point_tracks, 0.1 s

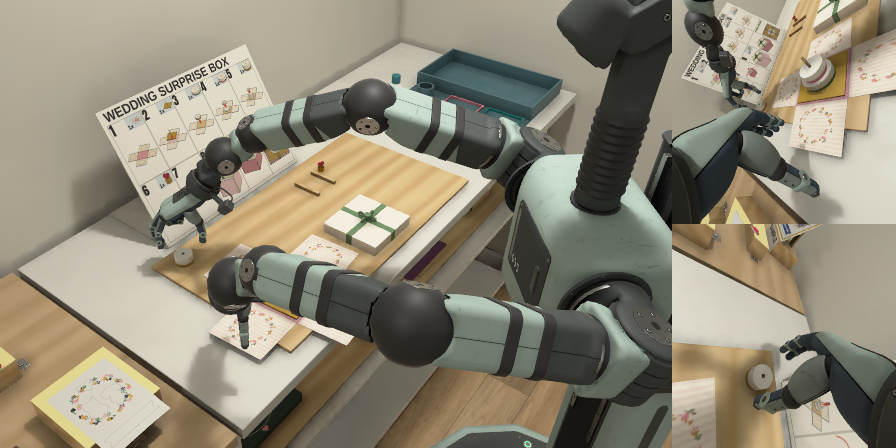R -300 31 1266, -2 78 62, -99 8 -13, 66, tips 13 0 104, 20 79 105, 5 78 105, -8 34 55. L -159 158 1068, -1 79 62, 30 59 -75, 81, tips 13 10 103, 18 -89 104, 3 -89 105, -11 -90 102. Base. Camera 880, 1 -78 -62
0: (172.2, 188.4, 1.192)
1: (202.9, 237.0, 1.272)
2: (157.7, 240.6, 1.261)
3: (0.013, 0.000, 0.104)
4: (0.020, 0.079, 0.105)
5: (0.005, 0.078, 0.105)
6: (-0.008, 0.034, 0.055)
10: (231.6, 264.8, 0.994)
11: (243.8, 341.9, 1.030)
12: (232.0, 298.7, 1.105)
13: (0.013, 0.010, 0.103)
14: (0.018, -0.089, 0.104)
15: (0.003, -0.089, 0.105)
16: (-0.011, -0.090, 0.102)
base: (0.000, 0.000, 0.000)

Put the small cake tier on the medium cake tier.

0: (172.7, 188.7, 1.191)
1: (203.5, 237.3, 1.272)
2: (158.2, 240.9, 1.260)
3: (0.013, 0.001, 0.104)
10: (231.8, 264.9, 0.993)
11: (244.0, 342.0, 1.030)
12: (232.2, 298.7, 1.105)
